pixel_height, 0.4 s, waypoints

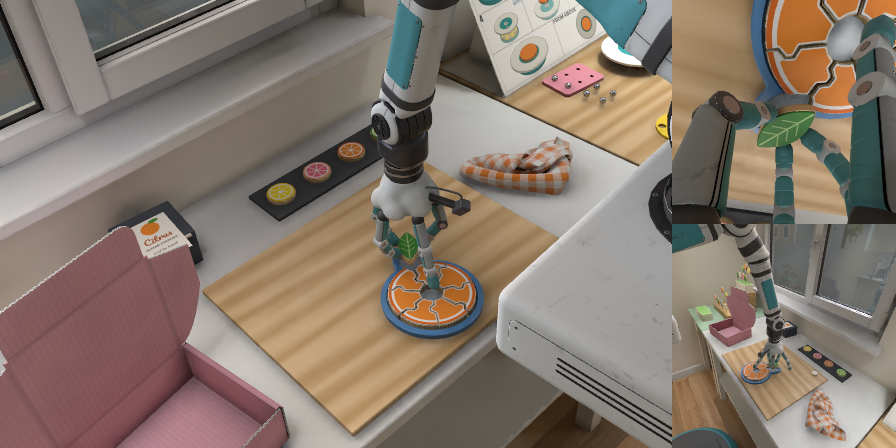R 34 866 911, 0 100 0, -100 0 -4, 32, tips 0 -24 146, 95 -31 143, 14 20 146, -14 19 146, -90 -29 144. Base. Camera 926, -6 66 75, 100 10 0

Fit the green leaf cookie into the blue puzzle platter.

R408243058500500499485t500507497i505498497m497495497r504495498l500500500 B500500500
